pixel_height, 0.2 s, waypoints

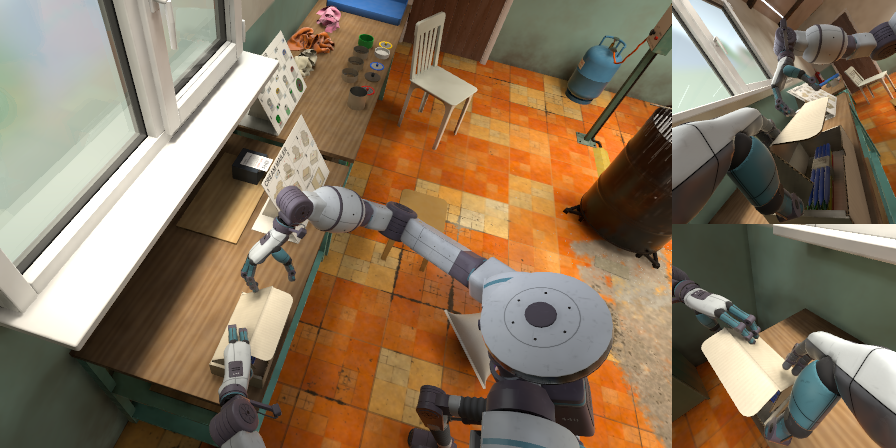R -41 1118 681, 28 90 -33, -95 20 -25, 90, tips 22 3 153, 30 113 154, 6 113 154. L -111 1182 480, -10 85 52, 17 53 -83, 90, tips 22 -3 153, 30 -113 154, 6 -112 154. Base. Camera 1328, 10 77 63, 99 -13 0

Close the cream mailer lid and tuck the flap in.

R270284209512513495500t500500500i500500500m500500500 L240352146500500500499t500501500i500502500m500500500 B500500500
